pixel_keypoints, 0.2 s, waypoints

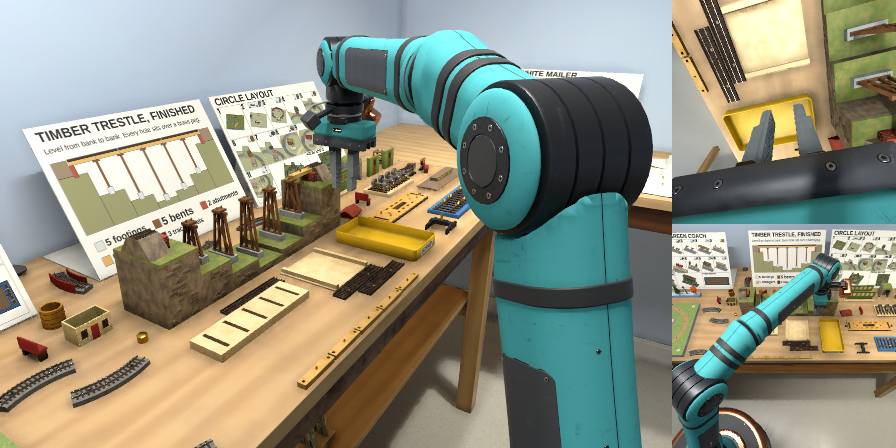R 16 -80 967, 0 92 38, -84 -20 50, 23. Base. Camera 445, -1 -92 -38

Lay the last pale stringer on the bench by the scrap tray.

R486316528496409527478405526 B501500500
